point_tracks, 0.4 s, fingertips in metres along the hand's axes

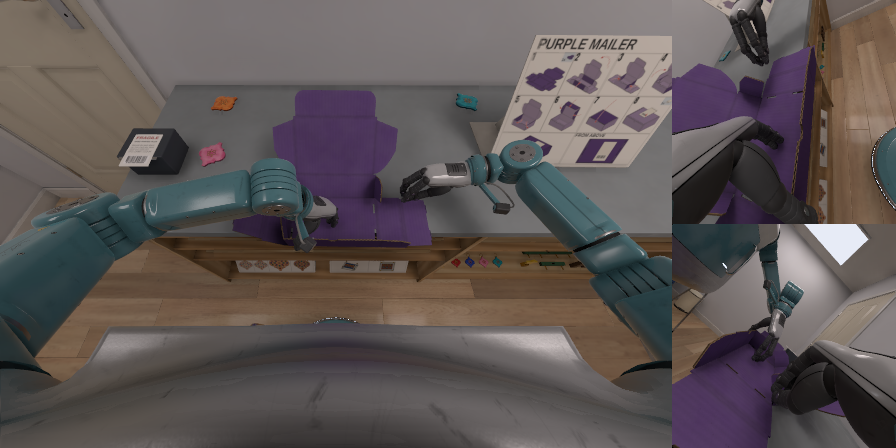R 175 -66 549, -54 37 76, -84 -26 -47, 0, tips 14 42 124, 22 51 125, 4 49 125. L -49 24 535, -21 60 77, -68 48 -55, 96, tips 16 7 123, 21 -105 124, 4 -106 125. Base. Head 0 63. Camera 1281, 0 -45 -89
0: (452.0, 169.0, 0.458)
1: (409.0, 197.4, 0.553)
2: (403.4, 194.8, 0.544)
3 thumb: (0.014, 0.042, 0.124)
4 index: (0.022, 0.051, 0.125)
5 middle: (0.004, 0.049, 0.125)
10: (322.8, 198.7, 0.442)
11: (295.5, 246.0, 0.503)
12: (331.2, 221.5, 0.567)
13 thumb: (0.016, 0.007, 0.123)
14 index: (0.021, -0.105, 0.124)
15 middle: (0.004, -0.106, 0.125)
base: (0.000, 0.000, 0.000)
head: (0.000, 1.101)

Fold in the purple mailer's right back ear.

0: (472.4, 212.2, 0.442)
1: (422.6, 233.2, 0.535)
2: (417.4, 231.0, 0.524)
3 thumb: (0.015, 0.044, 0.123)
4 index: (0.022, 0.049, 0.125)
10: (324.5, 201.5, 0.454)
11: (295.8, 248.2, 0.508)
12: (331.1, 225.5, 0.577)
13 thumb: (0.015, 0.007, 0.123)
14 index: (0.021, -0.106, 0.124)
15 middle: (0.007, -0.121, 0.123)
